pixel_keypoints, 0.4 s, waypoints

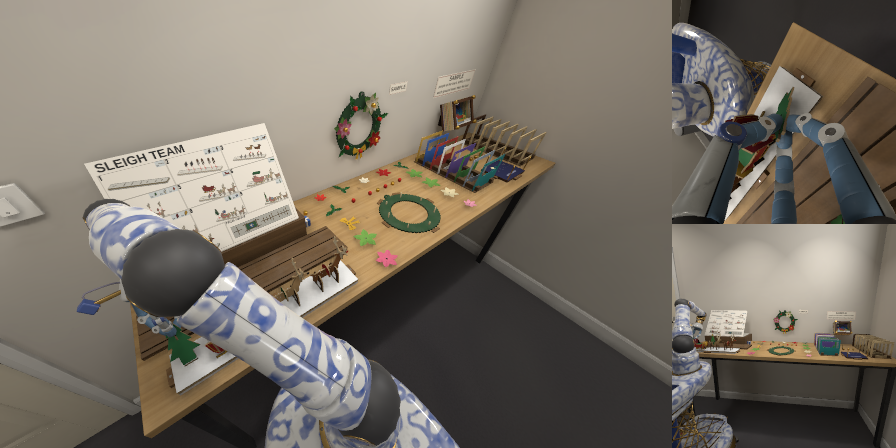R -351 220 522, 33 92 19, -48 -1 88, 1, tips 0 -10 147, 7 4 146, -6 4 146. Base. Head -38 42. Camera 613, 0 -74 -67

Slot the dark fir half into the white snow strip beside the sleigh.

R311582509336658513337654502t500510494i492491494m507492495 B500500500
